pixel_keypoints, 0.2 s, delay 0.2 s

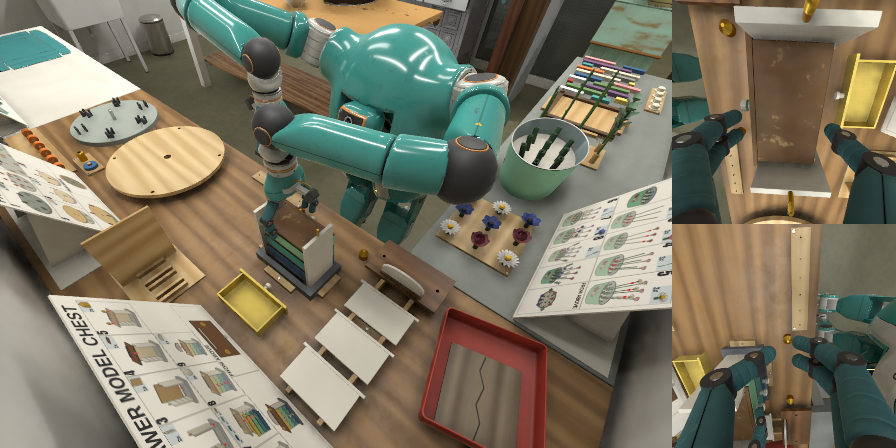R -145 -167 779, -1 65 76, 64 -58 51, 17, tips 0 -18 146, 12 17 147, -12 16 147. L -99 -11 690, 1 64 77, -65 59 -48, 91, tips 0 54 146, 12 -54 147, -12 -54 146. Base. Camera 668, 1 -65 -76

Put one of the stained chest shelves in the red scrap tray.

R434334500435406497448393502t500499500i500499500m500500500 L447435509438515510471474505t500494500i500504500m500505500 B500500500
